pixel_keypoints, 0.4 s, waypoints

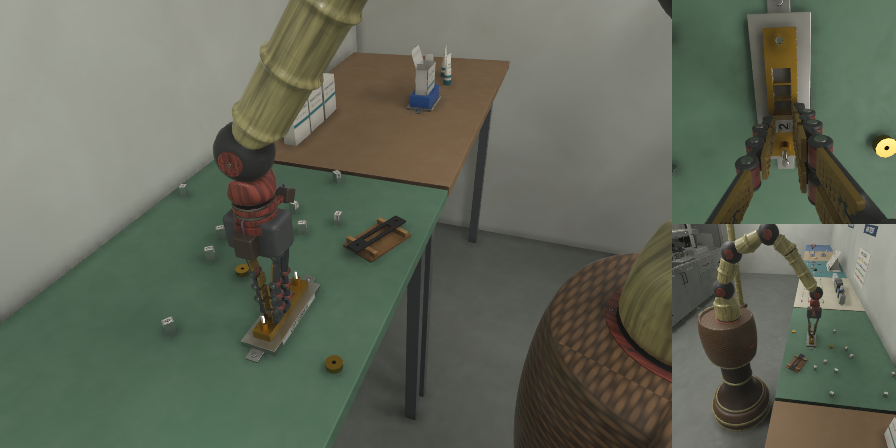R -104 131 823, 6 82 56, 91 18 -36, 18. Base. Camera 618, -7 -82 -57

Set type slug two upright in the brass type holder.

R426530501423612504450623498 B500500500
